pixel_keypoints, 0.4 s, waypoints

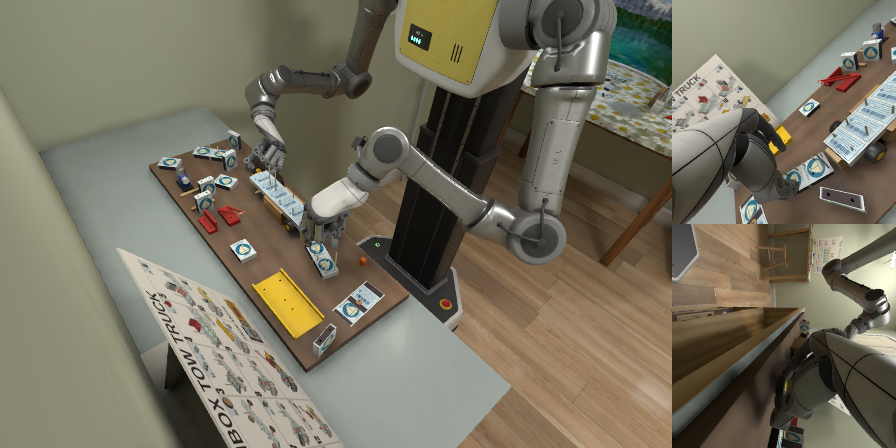R -210 -137 1045, -48 88 -5, 82 42 -39, 13, tips 16 28 122, 18 69 123, 7 47 75, -11 43 67. L -28 26 808, -9 71 69, 88 -27 40, 29, tips 13 -19 134, 16 -82 136, 7 -47 81, -11 -43 72. Base. Camera 1535, 7 -71 -70

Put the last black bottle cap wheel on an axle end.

R437338439417402459422406463t500504500i500497499m500501496r500500497 L490451500495514498476521502t500500500i500500499m500500500r499500500 B500500500
